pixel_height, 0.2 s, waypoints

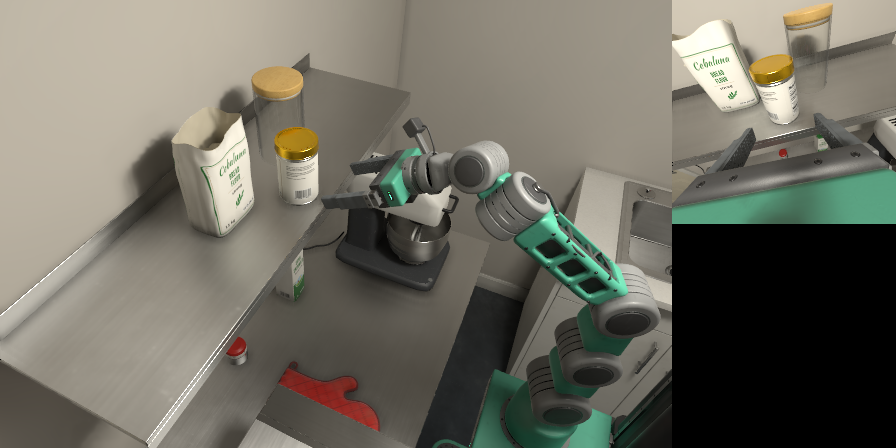R 24 592 712, -76 49 42, 48 -1 88, 100. Camera 1265, 1 70 72, 100 -1 0

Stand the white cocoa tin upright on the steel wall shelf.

done
